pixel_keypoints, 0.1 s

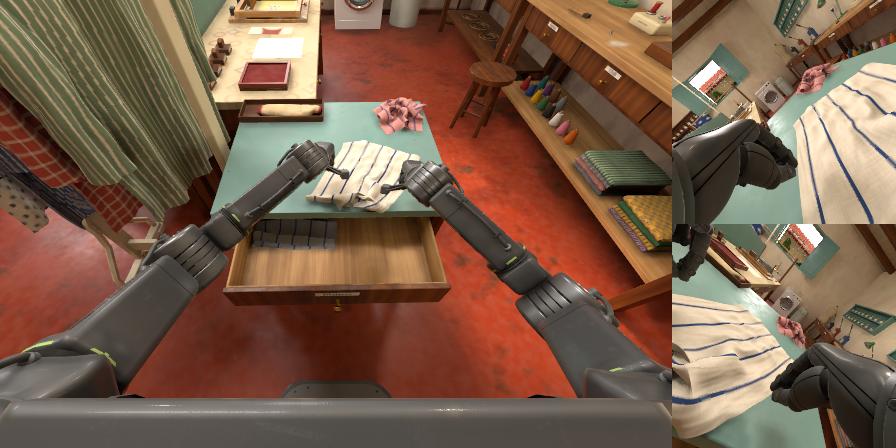R 183 -105 712, 3 36 93, 11 -93 35, 0, tips 13 35 105, 20 42 106, 6 42 105, -8 34 55, -18 33 50. L -21 -163 749, 5 32 95, -17 94 -31, 0, tips 13 -35 104, 20 -41 105, 6 -42 105, -8 -34 54, -18 -33 48. Base. Head 0 54. Camera 1379, 0 -58 -82

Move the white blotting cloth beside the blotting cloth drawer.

R573404521563447517563438517t500504499i499498499m500497499r500500498l500500499 L495375525497418521498409521t500496498i499502499m500501499r500500499l500500499 B500500500 E501500
